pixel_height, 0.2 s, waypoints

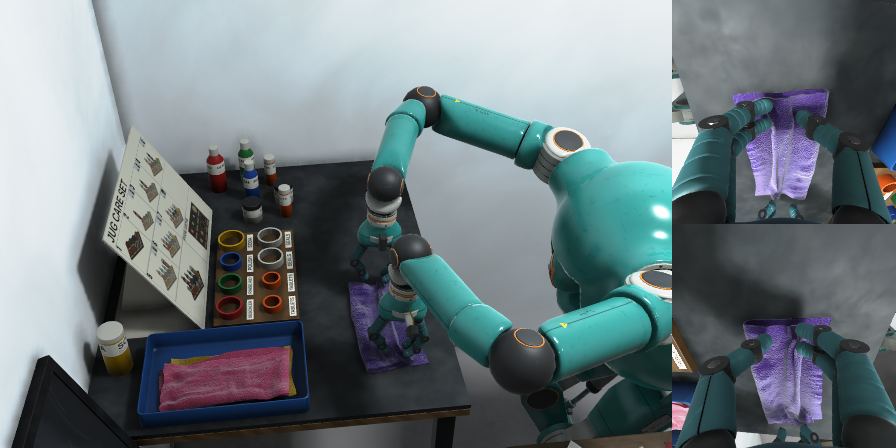R 57 1065 1190, -8 100 -2, 99 8 11, 26, tips 0 -22 146, 12 21 147, -12 21 146. L 89 1065 977, -8 100 -1, -99 -9 -11, 26, tips 0 22 145, 12 -21 147, -12 -22 147. Base. Camera 1110, -2 61 79, 100 3 0

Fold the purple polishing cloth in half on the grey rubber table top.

R373272041500500501500t500500500i500500500m500500500 L396351041500500501501t500501500i500500500m500500500 B500500500
